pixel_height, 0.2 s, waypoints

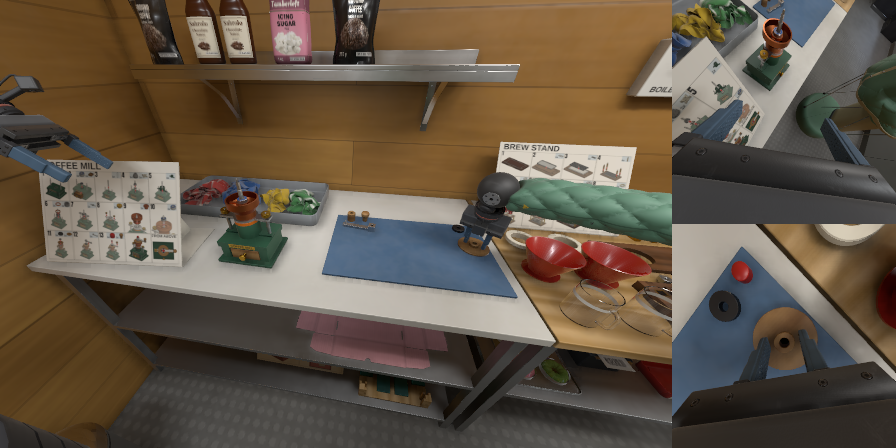R 444 456 550, 17 97 19, 74 0 -68, 40. L -527 175 453, 69 72 4, 21 -15 -96, 110. Camera 486, 0 58 82, 100 0 0

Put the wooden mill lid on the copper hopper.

R474241030500500499475 L084167311
